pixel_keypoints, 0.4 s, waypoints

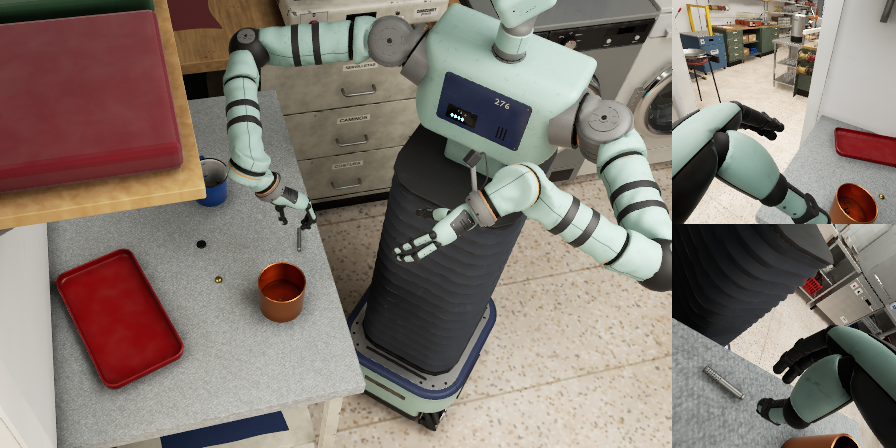R -91 -5 1632, -8 64 76, 100 9 3, 28, tips 13 20 104, 18 60 105, 3 60 105. L 129 15 1307, -73 10 67, 43 -70 57, 81, tips 13 10 103, 18 -89 104, 3 -89 105. Camera 2277, 7 -60 -79

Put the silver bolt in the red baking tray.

R462459529451510529469511530t500500500i500500500m500500500 L630501500583482500561542500
